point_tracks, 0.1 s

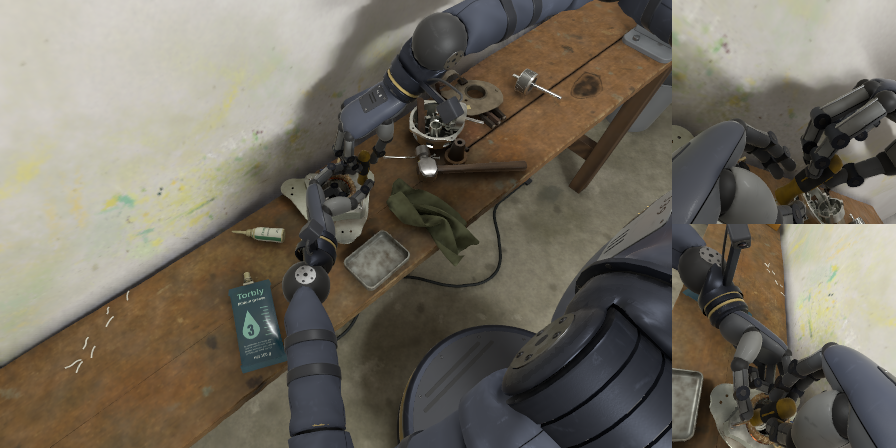R 47 -108 761, 3 53 85, -97 22 -11, 14, tips 15 31 124, 24 60 125, 6 61 125, -10 43 56, -22 41 51. L 39 -82 796, 77 -51 38, 64 64 -42, 29, tips 15 -25 124, 24 -68 125, 6 -69 126, -10 -41 66, -22 -40 59. Base. Camera 783, -3 -53 -85
0: (365.4, 105.1, 0.659)
1: (373.1, 156.6, 0.763)
2: (353.5, 160.8, 0.759)
3: (0.015, 0.031, 0.124)
4: (0.024, 0.060, 0.125)
5: (0.006, 0.061, 0.125)
6: (-0.010, 0.043, 0.056)
7: (-0.022, 0.041, 0.051)
10: (302.5, 210.4, 0.750)
11: (366.5, 184.6, 0.785)
12: (348.1, 167.7, 0.806)
13: (0.015, -0.025, 0.124)
14: (0.024, -0.068, 0.125)
15: (0.006, -0.069, 0.126)
16: (-0.010, -0.041, 0.066)
17: (-0.022, -0.040, 0.059)
base: (0.000, 0.000, 0.000)

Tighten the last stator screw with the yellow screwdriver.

0: (364.7, 106.4, 0.659)
1: (369.1, 160.3, 0.760)
2: (357.0, 159.4, 0.762)
3: (0.016, 0.041, 0.121)
4: (0.023, 0.055, 0.123)
5: (0.006, 0.056, 0.123)
6: (-0.010, 0.042, 0.057)
7: (-0.021, 0.041, 0.051)
10: (302.4, 210.6, 0.751)
11: (366.5, 184.9, 0.786)
12: (348.0, 168.0, 0.807)
13: (0.015, -0.024, 0.124)
16: (-0.010, -0.041, 0.065)
